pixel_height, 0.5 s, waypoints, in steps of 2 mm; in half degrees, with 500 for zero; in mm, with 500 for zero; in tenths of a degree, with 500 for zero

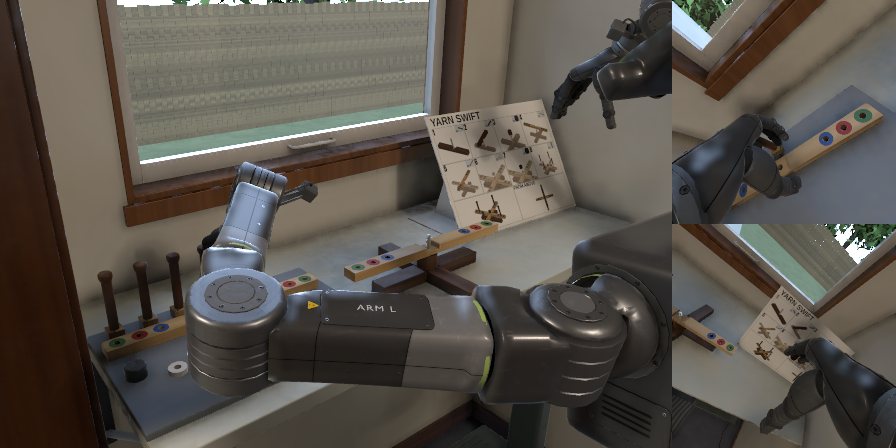R 479 223 1097, 0 100 0, -59 0 81, 96, tips 15 -12 123, 21 106 124, 4 106 125, -13 107 122, -28 104 102. L -165 455 864, 0 100 0, 60 0 -80, 58, tips 15 -10 124, 24 -83 125, 6 -83 126, -10 -40 66, -21 -40 59. Base. Camera 1406, 0 37 93, 100 1 0

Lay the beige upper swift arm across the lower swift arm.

R581117592t500500500 L245303453500500500499t500499500i500500500m500500500r500499499l500500499 B500500500
